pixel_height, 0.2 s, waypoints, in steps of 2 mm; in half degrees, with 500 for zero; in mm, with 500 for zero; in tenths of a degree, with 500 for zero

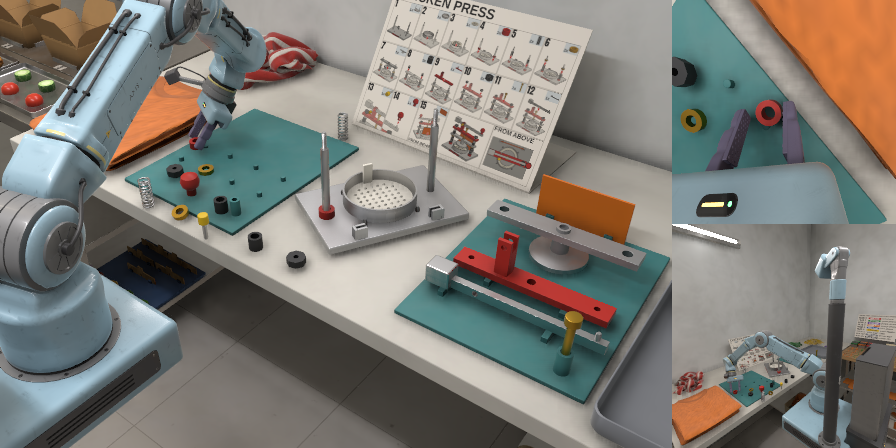R -299 701 1279, -53 82 -22, -37 1 93, 40. Base. Camera 1580, -1 59 81, 100 2 0

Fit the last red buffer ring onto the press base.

R195134438500500500500
